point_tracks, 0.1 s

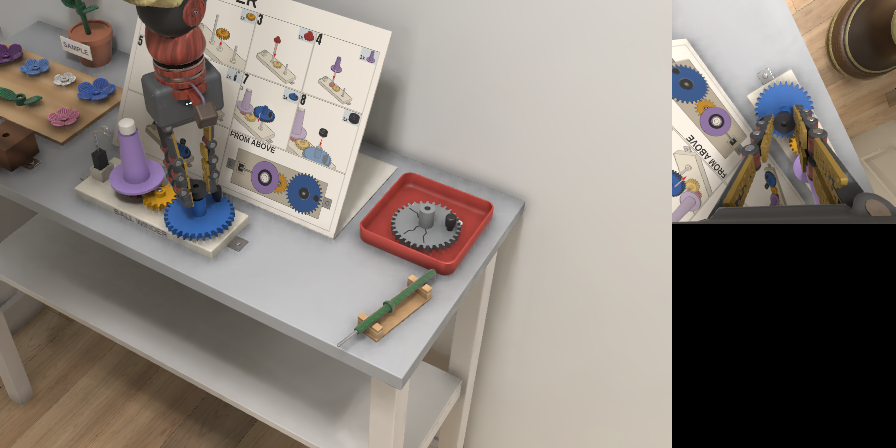R -195 -57 1221, 0 74 67, -86 34 -38, 28. Base. Camera 873, 0 -73 -68
0: (184.9, 110.8, 1.140)
1: (210.2, 176.4, 1.230)
2: (178.8, 187.6, 1.212)
base: (0.000, 0.000, 0.000)

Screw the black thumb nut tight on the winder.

0: (184.8, 110.8, 1.140)
1: (207.1, 177.7, 1.228)
2: (181.7, 186.4, 1.214)
